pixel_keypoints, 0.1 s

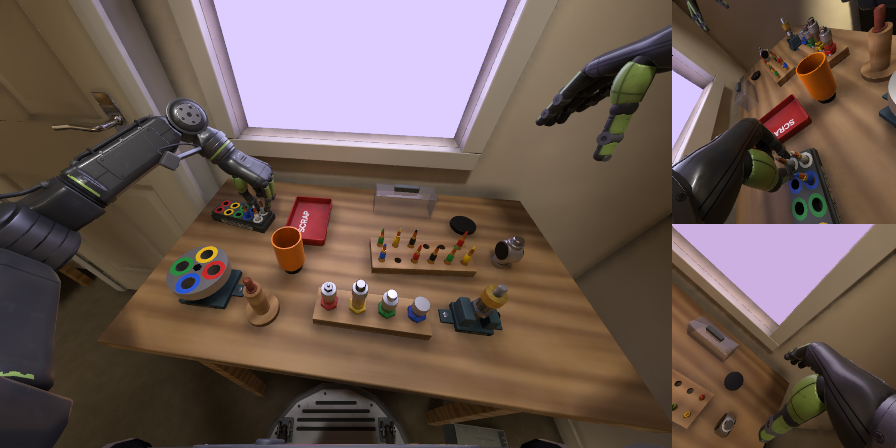R 359 -138 341, 0 70 72, 0 -72 70, 96, tips 15 -12 123, 21 106 124, 4 106 125, -13 107 122, -28 104 102. L -181 -42 548, 2 70 71, -99 -7 10, 1, tips 15 -35 124, 16 -58 126, 6 -44 68, -10 -42 61, -21 -40 55. Camera 412, 0 -70 -72

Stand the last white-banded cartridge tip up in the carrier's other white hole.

R812208500765391500708341500 L411408500419472501431473499t500504500i500496500m500500501r500500500l500500500
